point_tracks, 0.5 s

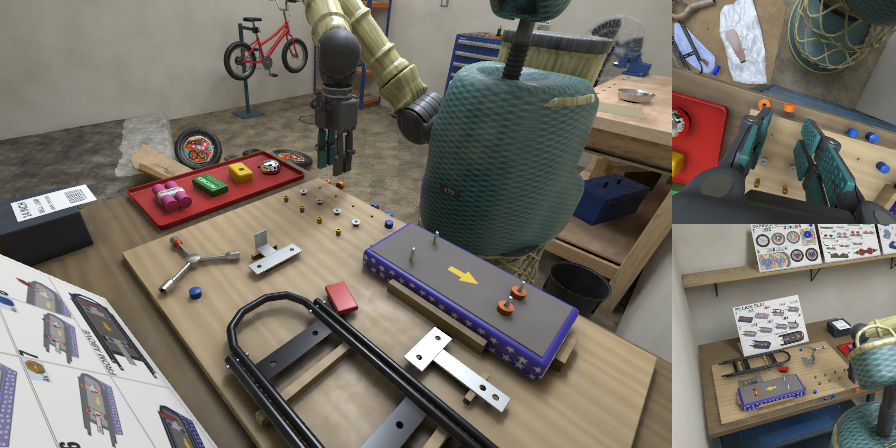R -4 -143 813, -4 82 57, 70 43 -57, 40. Camera 415, 5 -83 -56
0: (335.4, 109.5, 0.745)
1: (324.6, 157.3, 0.830)
2: (342.4, 165.7, 0.796)

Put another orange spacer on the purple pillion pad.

0: (343.0, 116.5, 0.770)
1: (335.0, 161.8, 0.857)
2: (350.8, 168.1, 0.832)
